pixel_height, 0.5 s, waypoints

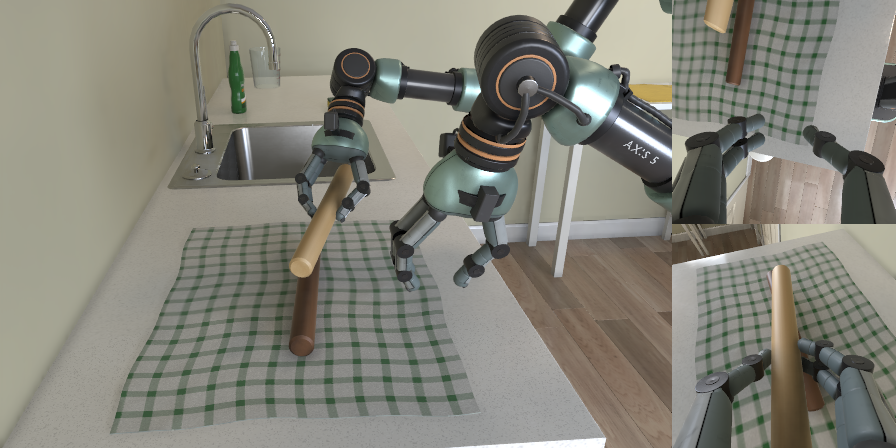R -18 351 829, -18 74 -65, -97 -3 23, 24, tips 0 -19 145, 12 22 146, -12 21 147. L 103 309 554, -21 95 21, 97 18 16, 42, tips 0 30 145, 12 -29 146, -12 -29 146. Base. Camera 453, -1 41 91, 100 2 0

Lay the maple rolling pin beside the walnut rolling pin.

R346241079498470497485t500520492i500483494m500483494 L461310101500513502501t500500500i500500500m500500500 B500500500
